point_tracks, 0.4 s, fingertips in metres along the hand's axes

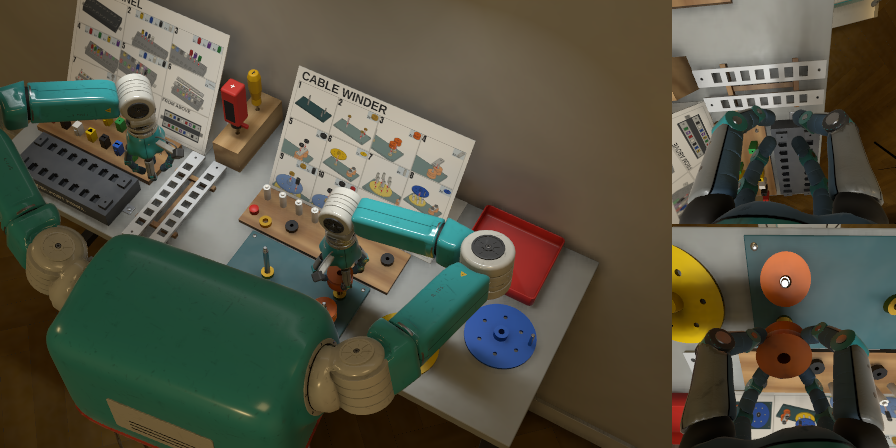R 8 100 1849, 0 58 82, -26 -79 56, 48, tips 0 -31 123, 31 0 123, 0 30 123, -30 0 123. L -384 -117 1893, -1 58 82, 18 80 -57, 28, tips 0 21 123, 21 0 123, 0 -21 123, -21 0 123. Base. Camera 1675, 1 -57 -82
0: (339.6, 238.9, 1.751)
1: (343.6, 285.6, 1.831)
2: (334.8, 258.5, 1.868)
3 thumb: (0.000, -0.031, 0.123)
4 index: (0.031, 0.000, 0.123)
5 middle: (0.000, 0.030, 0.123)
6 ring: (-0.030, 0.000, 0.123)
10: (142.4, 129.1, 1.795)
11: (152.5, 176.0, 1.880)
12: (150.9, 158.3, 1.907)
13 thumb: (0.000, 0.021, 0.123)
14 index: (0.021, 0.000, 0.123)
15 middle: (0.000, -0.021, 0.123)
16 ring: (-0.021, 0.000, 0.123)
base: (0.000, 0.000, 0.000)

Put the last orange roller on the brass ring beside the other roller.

0: (339.5, 241.7, 1.759)
1: (342.5, 285.1, 1.842)
2: (335.6, 263.9, 1.872)
3 thumb: (0.000, -0.019, 0.119)
4 index: (0.014, 0.000, 0.116)
5 middle: (0.000, 0.012, 0.116)
6 ring: (-0.011, 0.000, 0.116)
10: (142.4, 129.1, 1.795)
11: (152.4, 176.0, 1.880)
12: (150.8, 158.3, 1.907)
13 thumb: (0.000, 0.020, 0.123)
